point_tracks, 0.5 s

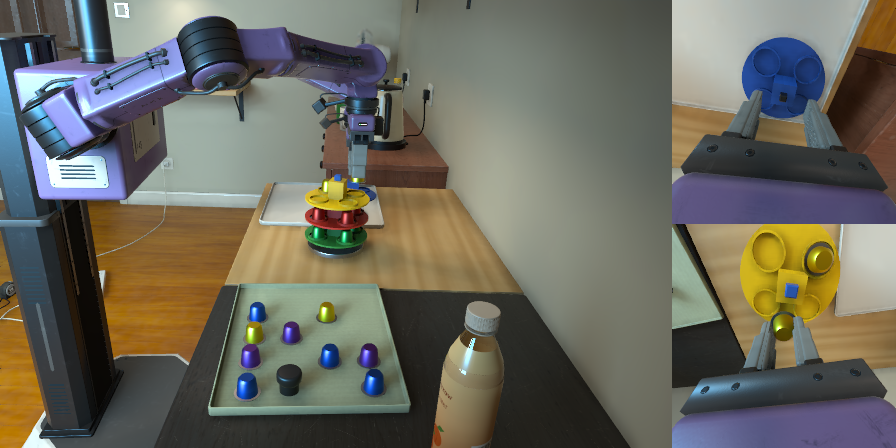R 48 -116 1059, -4 92 38, -3 -38 92, 26. L 51 -164 1444, -3 92 38, 0 -38 92, 56. Base. Camera 490, 3 -92 -38
0: (360.3, 112.6, 1.013)
1: (358.1, 172.0, 1.038)
2: (356.4, 165.9, 1.080)
10: (354.2, 126.0, 1.398)
11: (351.8, 163.4, 1.479)
12: (352.7, 170.6, 1.409)
base: (0.000, 0.000, 0.000)

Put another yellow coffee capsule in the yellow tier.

0: (358.1, 110.2, 1.048)
1: (356.5, 167.6, 1.074)
2: (354.3, 162.0, 1.115)
10: (354.3, 126.1, 1.399)
11: (351.8, 163.5, 1.479)
12: (352.7, 170.6, 1.409)
